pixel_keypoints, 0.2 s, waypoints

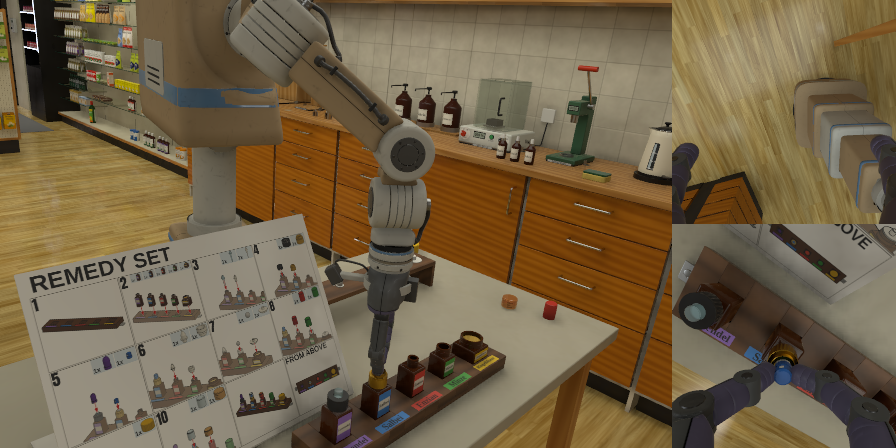R 63 195 782, -6 94 33, 26 -30 92, 8, tips 0 -13 146, 0 11 145. L -116 -434 1614, -7 94 33, 47 32 -82, 126, tips 0 75 146, 0 -74 147. Base. Camera 547, 6 -94 -33

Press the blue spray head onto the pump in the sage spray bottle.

R550587500541709497545692502t500499499i500502500 L462216500 B500500500
